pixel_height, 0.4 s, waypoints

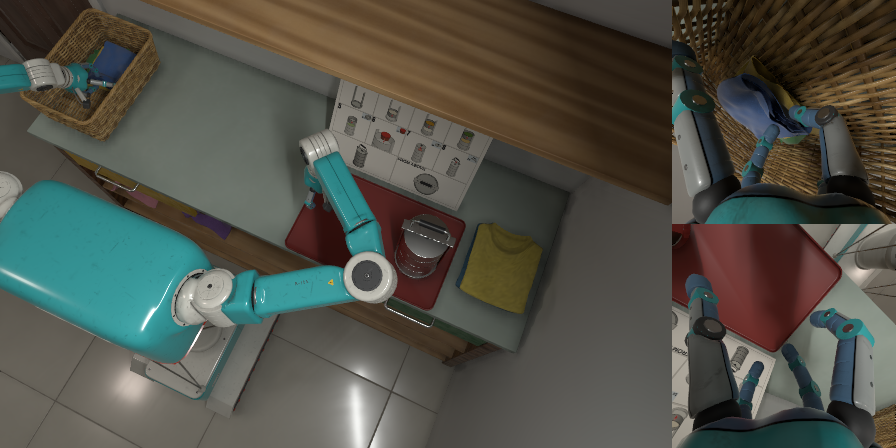R -38 1141 506, 0 100 0, -82 0 57, 80, tips 0 -88 115, 44 0 123, 0 5 122, -45 0 123. L -735 1279 932, 23 82 52, -20 56 -80, 20, tips 0 17 123, 96 0 109, 0 -16 123, -88 0 115. Base. Camera 1330, 0 94 34, 100 0 0

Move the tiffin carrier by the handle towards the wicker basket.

R322190189500500500498t500501501i501500501r500500500 L092081058493500503501t500500500i500500500m500500500r498500499
